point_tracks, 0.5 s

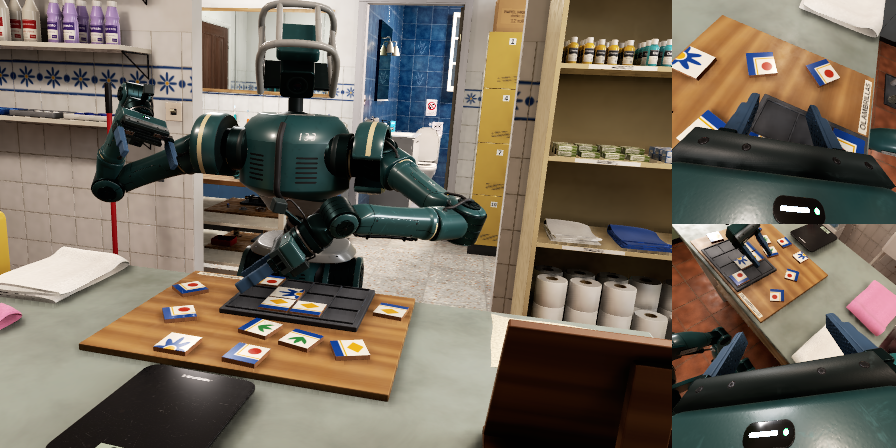R -421 -151 1254, 36 78 -52, -68 -17 -72, 110. L -167 103 1034, -83 55 8, -2 -18 98, 66. Base. Camera 413, 5 -97 -23
0: (139.3, 119.7, 1.316)
1: (174.1, 163.0, 1.300)
2: (121.1, 148.5, 1.207)
10: (298.4, 242.9, 1.024)
11: (248.4, 272.1, 1.077)
12: (242.0, 285.0, 0.992)
base: (0.000, 0.000, 0.000)

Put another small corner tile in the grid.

10: (246.2, 249.8, 1.007)
11: (189.4, 282.6, 1.030)
12: (193.6, 298.7, 0.951)
